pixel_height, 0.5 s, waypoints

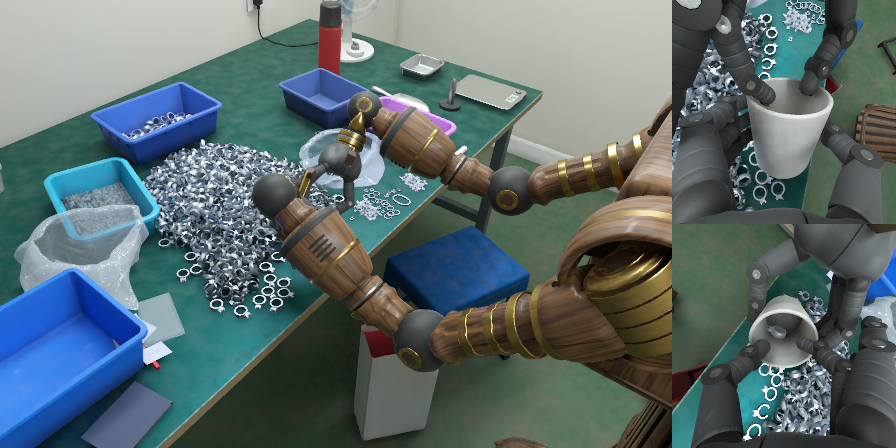R -10 741 948, -39 69 -61, -89 -45 6, 30, tips 0 -25 144, 23 89 140, 0 22 146, -23 87 140. L -30 767 916, 23 79 57, 88 8 -47, 70, tips 0 47 145, 23 -41 146, 0 -41 147, -23 -41 146. Camera 887, 2 63 77, 100 -3 0

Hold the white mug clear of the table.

R333178182505506501503t500500500i500510493m500503500r500513492 L307229122502500499485t500474496i500514498m500515498r500513498
